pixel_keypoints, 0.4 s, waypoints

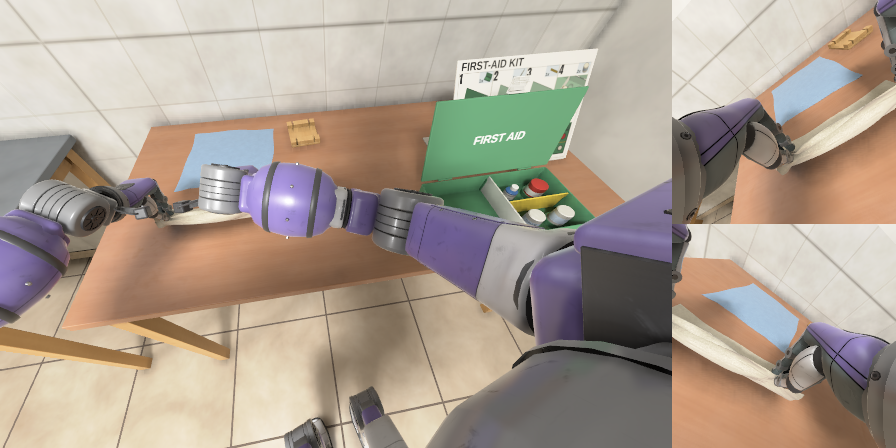R -212 -57 605, -2 45 89, -17 -88 44, 0, tips 15 37 125, 25 46 124, 8 48 125, -10 43 56. L -405 -28 586, -4 45 89, 17 88 -44, 0, tips 14 -36 125, 23 -49 125, 5 -49 125, -10 -43 56. Base. Head -25 55. Camera 546, 0 -57 -82

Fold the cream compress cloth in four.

R401491474417519495417503491t502519493i496493497m498492495r500500500 L296512471333536494333524488t503480493i498509497m500507496r500500500 B500500500 E501500
